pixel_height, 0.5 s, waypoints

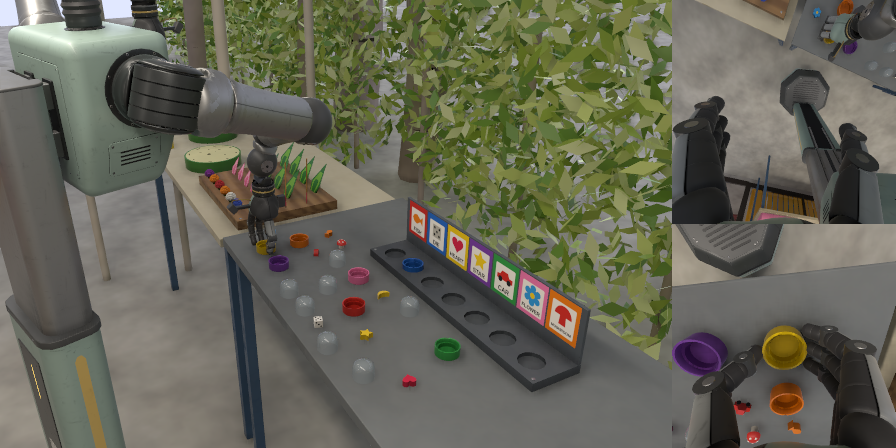R -203 754 1485, -3 100 4, -42 -5 90, 48, tips 0 -33 144, 23 29 147, 0 33 147, -23 30 146. L -446 321 1509, 0 100 -1, 69 -1 -73, 126, tips 0 76 145, 23 -74 147, 0 -74 147, -23 -74 147. Base. Camera 780, -1 43 90, 100 2 0

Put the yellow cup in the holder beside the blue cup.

R274228072500500500484t500508499i500495499m500490498r500496499 L154080460 B500500500
